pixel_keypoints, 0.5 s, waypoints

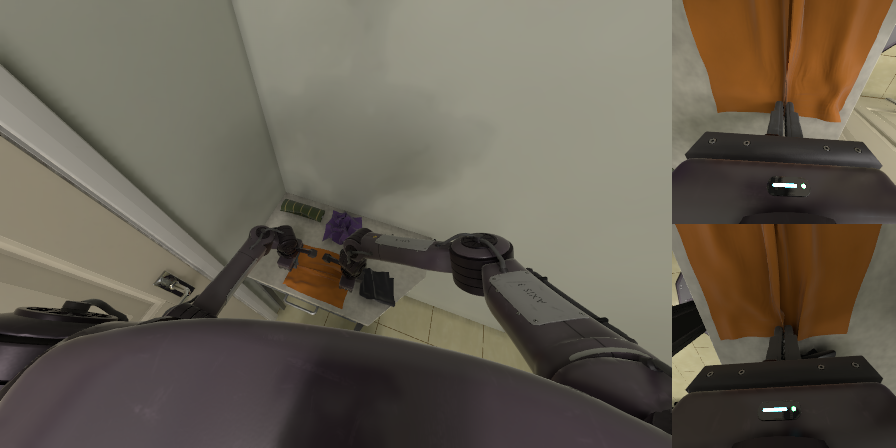R 48 218 839, -1 53 85, 32 -80 51, 2. L -161 158 877, 0 54 84, -33 79 -51, 3. Base. Head 9 57. Camera 1638, 0 -54 -84

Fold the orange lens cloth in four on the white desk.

R518566468512584477513580470 L451533474456556480458553473 B500500500
